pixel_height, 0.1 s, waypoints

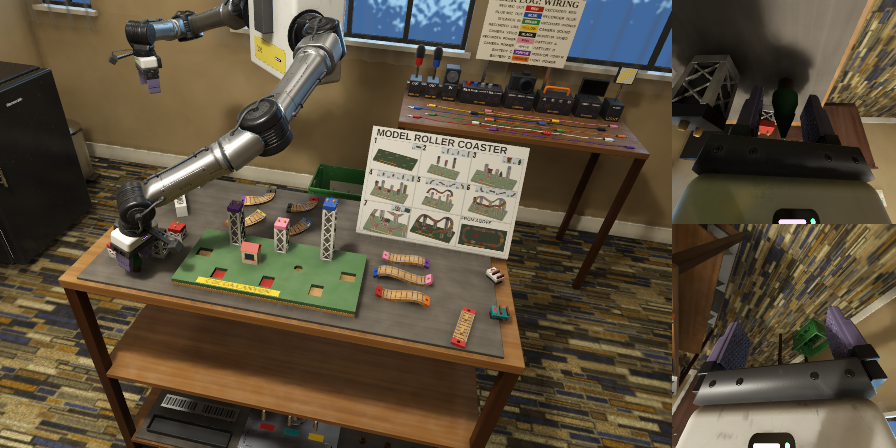R -619 574 1579, 0 100 0, -56 0 83, 94. L -441 731 840, -24 97 10, -40 0 -92, 48. Base. Camera 782, 4 58 81, 100 -6 0

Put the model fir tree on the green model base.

R149084207 L134260040500500500489 B500500500
